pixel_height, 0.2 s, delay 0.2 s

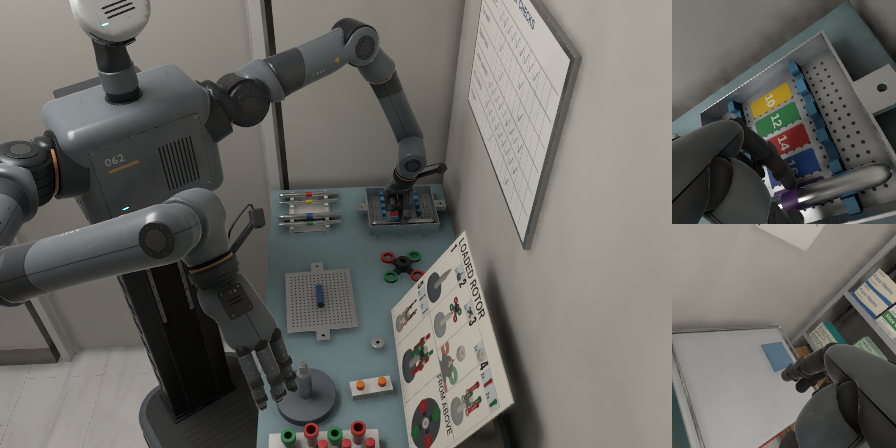R -120 704 496, 0 100 0, 58 0 -81, 96, tips 17 -13 122, 29 106 123, 6 107 125, -18 107 121. L 158 1145 1266, 2 89 -46, 33 -44 -84, 8, tips 16 -29 123, 25 -63 125, 6 -44 64, -14 -43 57. Base. Camera 1175, -2 67 74, 100 2 0

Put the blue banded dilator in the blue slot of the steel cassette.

R260357471 L399207066501500500501t500500500i500499500m500501508r500503508
